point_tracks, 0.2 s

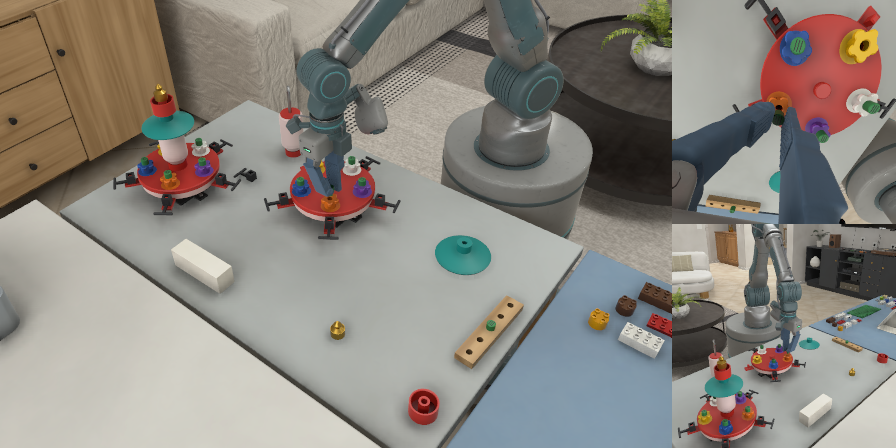R -7 -79 1248, 6 72 69, 64 -56 53, 14. Base. Camera 1640, -3 -74 -67
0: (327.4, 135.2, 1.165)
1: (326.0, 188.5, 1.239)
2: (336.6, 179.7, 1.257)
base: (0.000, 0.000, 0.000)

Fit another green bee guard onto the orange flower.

0: (327.0, 135.8, 1.168)
1: (327.5, 186.8, 1.245)
2: (333.9, 181.7, 1.256)
